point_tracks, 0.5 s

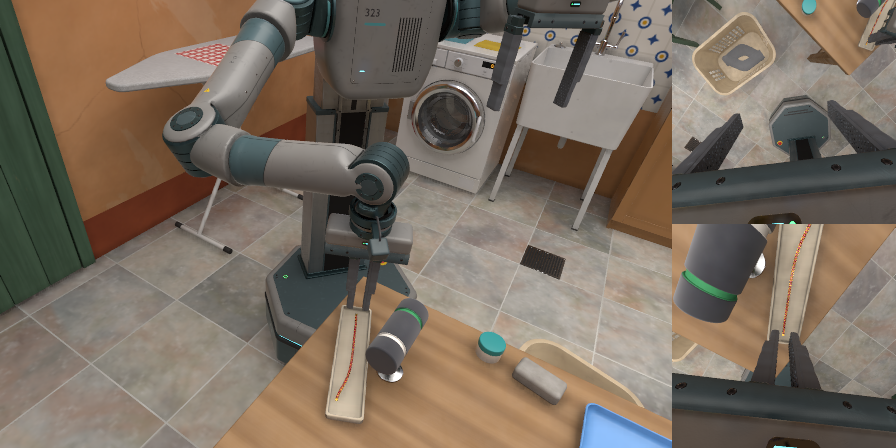R 39 133 756, -7 78 62, -99 -14 5, 16. L 327 -209 734, -8 81 59, -95 12 -29, 128. Camera 1418, 8 -81 -58
0: (365.8, 248.0, 0.682)
1: (367.8, 300.8, 0.755)
2: (347.6, 297.8, 0.757)
10: (554.9, 22.8, 0.664)
11: (491.5, 101.0, 0.713)
12: (563.2, 97.6, 0.756)

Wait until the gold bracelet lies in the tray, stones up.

0: (367.6, 239.8, 0.674)
1: (380.9, 297.6, 0.743)
2: (337.2, 291.2, 0.747)
10: (554.9, 23.1, 0.664)
11: (491.6, 101.2, 0.713)
12: (563.3, 97.8, 0.756)
